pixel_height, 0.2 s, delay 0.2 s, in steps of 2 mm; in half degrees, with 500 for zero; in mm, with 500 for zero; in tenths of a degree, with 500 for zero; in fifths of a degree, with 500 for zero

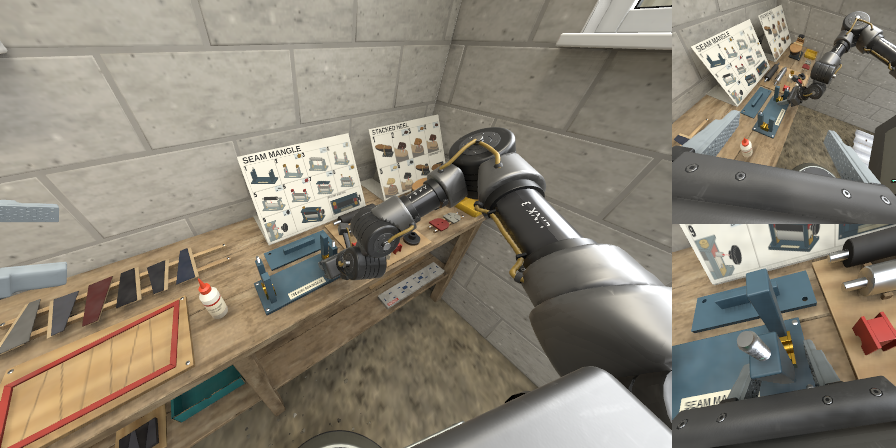R -17 523 444, -38 70 61, 85 0 53, 50. L -297 160 164, 60 51 62, 71 3 -71, 110. Base. Head -17 40. Camera 1377, 0 65 76, 100 0 0

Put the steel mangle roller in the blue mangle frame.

R340259455500497498500 L043239609 B500500500 E499501
